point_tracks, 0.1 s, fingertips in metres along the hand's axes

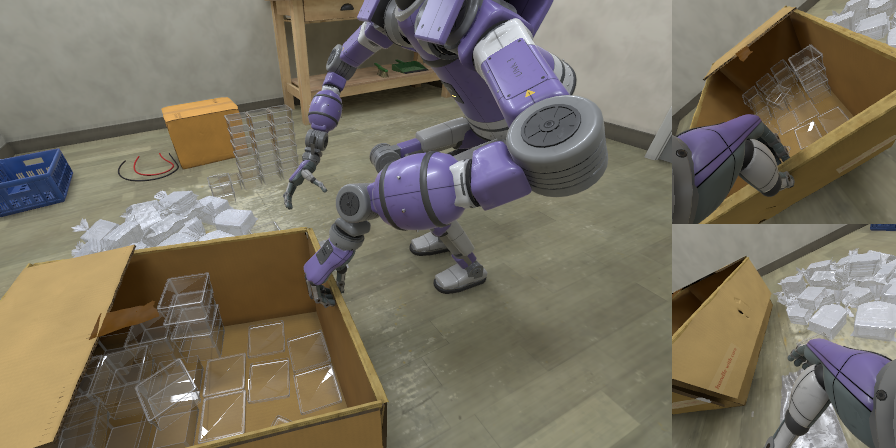R -102 -87 1123, 34 91 -25, -91 38 16, 96, tips 15 -23 117, 21 117 118, 4 117 119, -13 117 115. L -7 141 692, 25 75 61, 91 -39 11, 10, tips 13 -32 124, 21 -57 124, 5 -58 125, -12 -58 123. Camera 841, -5 -81 -58
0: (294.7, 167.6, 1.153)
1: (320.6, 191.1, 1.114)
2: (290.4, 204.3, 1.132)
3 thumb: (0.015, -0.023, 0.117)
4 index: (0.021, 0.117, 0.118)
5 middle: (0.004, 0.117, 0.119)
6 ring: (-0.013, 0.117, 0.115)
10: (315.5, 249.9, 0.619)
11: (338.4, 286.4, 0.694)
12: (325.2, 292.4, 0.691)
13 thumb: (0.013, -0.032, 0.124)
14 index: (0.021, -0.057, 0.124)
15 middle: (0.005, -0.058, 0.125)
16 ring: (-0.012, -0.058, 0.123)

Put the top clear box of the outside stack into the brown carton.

0: (294.8, 167.5, 1.153)
1: (320.6, 191.0, 1.114)
2: (290.4, 204.3, 1.132)
6 ring: (-0.013, 0.116, 0.116)
10: (316.6, 249.1, 0.621)
11: (337.8, 286.1, 0.696)
12: (329.3, 290.1, 0.694)
13 thumb: (0.019, -0.068, 0.108)
14 index: (0.020, -0.037, 0.115)
15 middle: (0.005, -0.047, 0.119)
16 ring: (-0.012, -0.050, 0.119)
